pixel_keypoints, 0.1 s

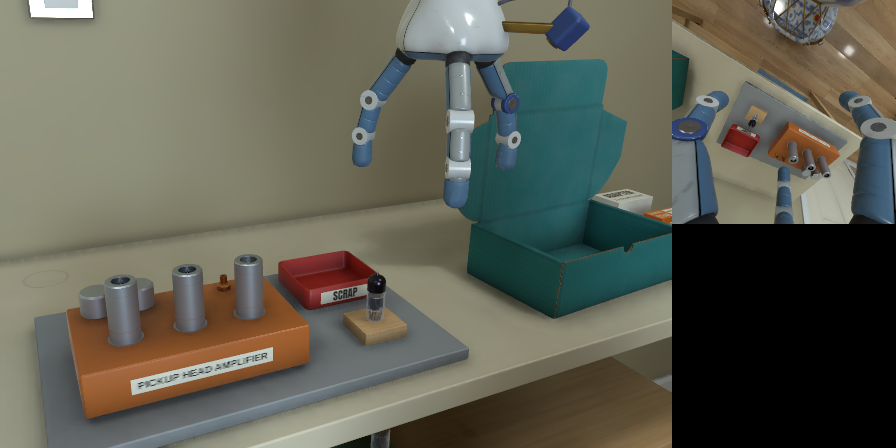R 90 -52 532, -2 94 34, -87 15 -47, 134, tips 0 -75 147, 65 38 147, -65 38 147. Camera 1183, 3 -94 -34

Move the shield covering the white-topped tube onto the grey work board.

R561219542617418517482436563t500509499i491495499m509495499
